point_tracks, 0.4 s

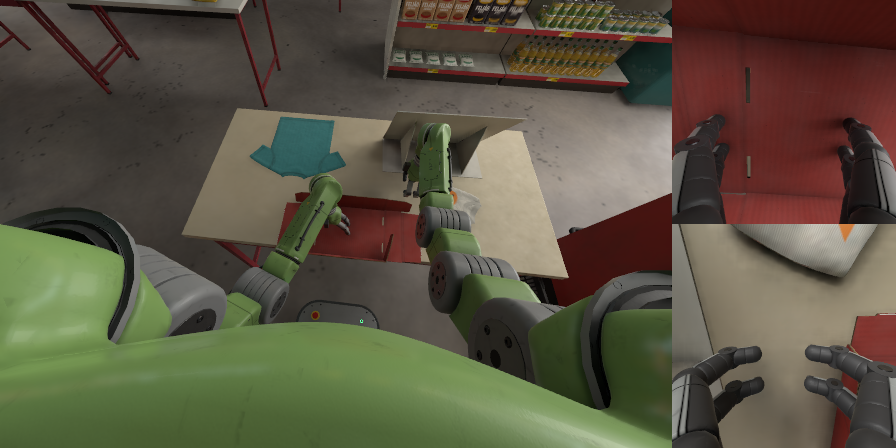R 288 -144 885, 0 44 90, -11 89 -43, 42, tips 18 -29 131, 18 29 131, -18 29 130, -18 -29 130. L -29 13 840, 0 42 91, 100 4 -2, 126, tips 18 74 147, 18 -74 147, -18 -74 147, -18 74 147. Base. Camera 781, 0 -42 -91
0: (418.1, 166.5, 0.777)
1: (407.6, 180.3, 0.899)
2: (408.2, 193.2, 0.872)
3: (0.018, -0.029, 0.131)
4: (0.018, 0.029, 0.131)
5: (-0.018, 0.029, 0.130)
6: (-0.018, -0.029, 0.130)
10: (326.2, 211.5, 0.731)
11: (346.9, 227.2, 0.838)
12: (308.0, 225.6, 0.841)
13: (0.018, 0.074, 0.147)
14: (0.018, -0.074, 0.147)
15: (-0.018, -0.074, 0.147)
16: (-0.018, 0.074, 0.147)
base: (0.000, 0.000, 0.000)

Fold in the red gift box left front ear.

0: (416.6, 168.8, 0.789)
1: (406.5, 181.7, 0.911)
2: (407.0, 194.6, 0.885)
4: (0.018, 0.028, 0.130)
6: (-0.018, -0.030, 0.130)
10: (326.2, 213.2, 0.739)
11: (345.4, 228.8, 0.846)
12: (309.3, 227.1, 0.849)
13: (0.018, 0.073, 0.147)
14: (0.018, -0.071, 0.147)
15: (-0.018, -0.068, 0.149)
16: (-0.018, 0.070, 0.148)
